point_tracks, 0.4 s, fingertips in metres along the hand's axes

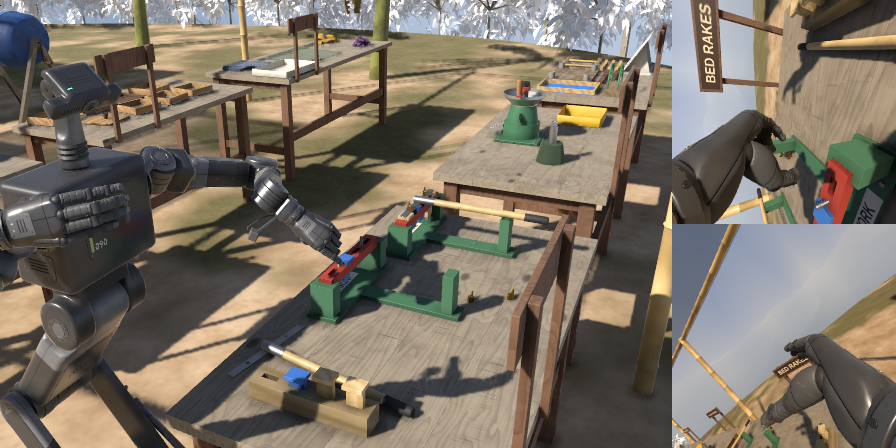R -366 -46 1003, 68 -30 67, 70 -1 -72, 96, tips 15 -12 123, 21 106 124, 4 106 125, -13 107 122, -28 104 102. L -11 82 1641, 50 54 67, -60 -34 73, 31, tips 15 -15 124, 15 -78 125, 6 -44 74, -10 -40 66, -21 -39 59. Base. Camera 945, -2 -91 -41
0: (20.8, 216.1, 0.923)
1: (83.0, 194.7, 1.045)
2: (115.7, 191.7, 0.962)
3 thumb: (0.015, -0.012, 0.123)
4 index: (0.021, 0.106, 0.124)
5 middle: (0.004, 0.106, 0.125)
6 ring: (-0.013, 0.107, 0.122)
7 little: (-0.028, 0.104, 0.102)
10: (305.2, 230.0, 1.561)
11: (324.6, 251.7, 1.660)
12: (336.5, 259.3, 1.623)
13 thumb: (0.015, -0.015, 0.124)
14 index: (0.015, -0.078, 0.125)
15 middle: (0.006, -0.044, 0.074)
16 ring: (-0.010, -0.040, 0.066)
17 little: (-0.021, -0.039, 0.059)
base: (0.000, 0.000, 0.000)

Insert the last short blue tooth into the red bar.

0: (20.7, 216.0, 0.923)
1: (82.9, 194.7, 1.045)
2: (115.7, 191.7, 0.962)
10: (289.5, 241.6, 1.499)
11: (317.9, 266.6, 1.582)
12: (324.4, 276.4, 1.539)
15 middle: (0.006, -0.044, 0.073)
16 ring: (-0.010, -0.040, 0.065)
17 little: (-0.021, -0.039, 0.060)
